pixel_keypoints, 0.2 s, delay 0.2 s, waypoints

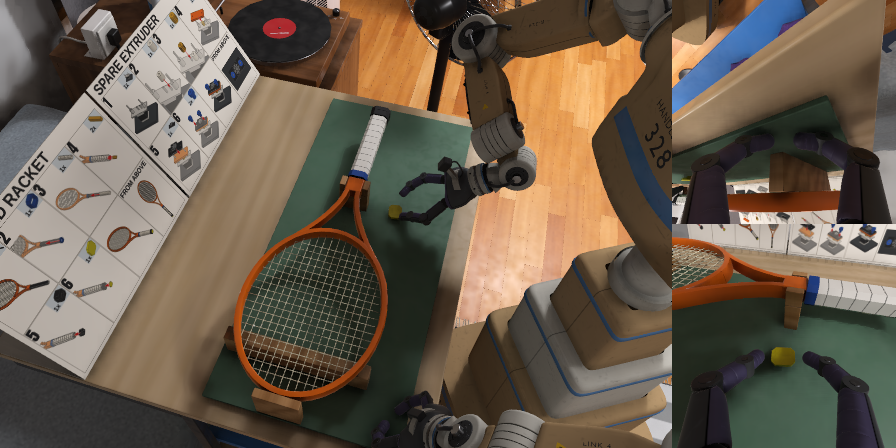R 144 -42 1168, -82 26 51, 10 -81 58, 44, tips 0 -31 146, 0 30 147. L 90 325 954, -40 13 91, -73 56 -40, 19, tips 0 18 130, 0 -18 131. Base. Camera 975, 0 -58 -82

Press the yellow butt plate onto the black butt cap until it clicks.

R614453515561495517562462513t500502500i500497500 L591808505544800503562773505t500502501i500500502 B500500500
